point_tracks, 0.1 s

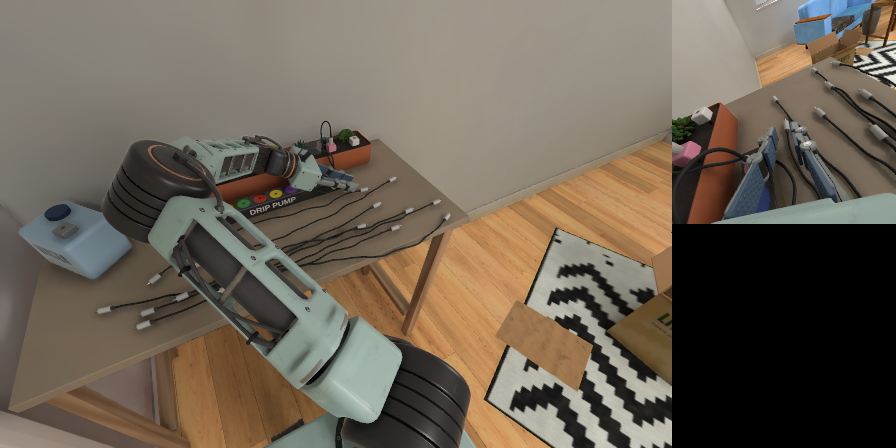R 34 -118 843, 78 13 61, 33 74 -59, 24. Base. Camera 1349, 0 -70 -71
0: (311.5, 170.8, 0.770)
1: (344.2, 175.8, 0.856)
2: (349.8, 186.1, 0.830)
base: (0.000, 0.000, 0.000)

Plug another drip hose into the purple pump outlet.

0: (313.2, 170.9, 0.772)
1: (345.6, 176.0, 0.858)
2: (351.3, 186.2, 0.832)
